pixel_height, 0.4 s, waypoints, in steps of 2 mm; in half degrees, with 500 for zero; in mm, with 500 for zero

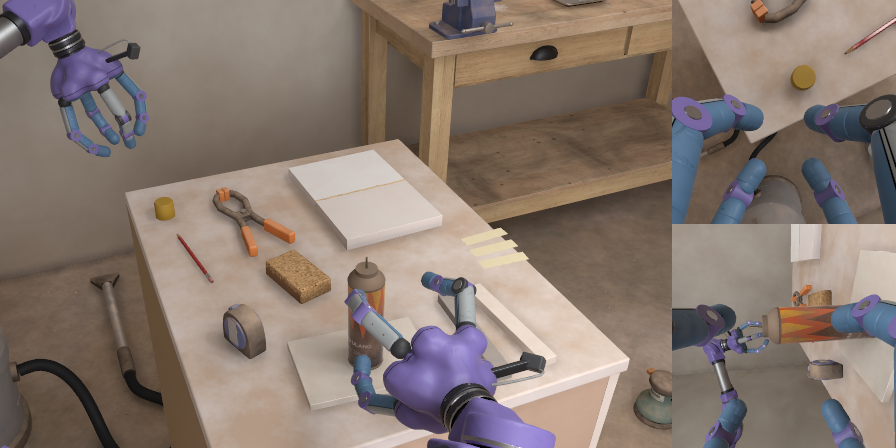R 71 643 764, -32 16 93, -62 71 -34, 115, tips 0 -68 179, 67 0 179, 0 67 178, -67 0 179. L -419 658 1338, 35 94 -4, 61 -26 -75, 56, tips 0 38 179, 38 0 179, 0 -38 179, -38 0 179. Camera 1637, -1 54 84, 100 1 0

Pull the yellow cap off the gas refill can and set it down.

R399323499500500500501t500500500i500500500m500500500r500500500 L119137489500499500501t500500500i500500499m500500500r500500499
